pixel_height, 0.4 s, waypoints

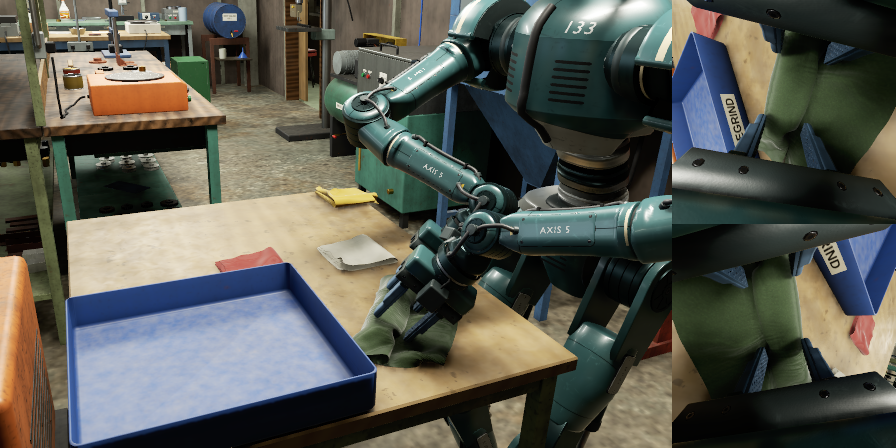R 127 486 909, -60 80 6, -78 -60 18, 48. L 101 485 816, -55 80 23, 78 60 -21, 49. Base. Camera 518, 1 37 93, 100 -2 0

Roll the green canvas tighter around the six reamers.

R409289039500500500501 L399316042 B500500500
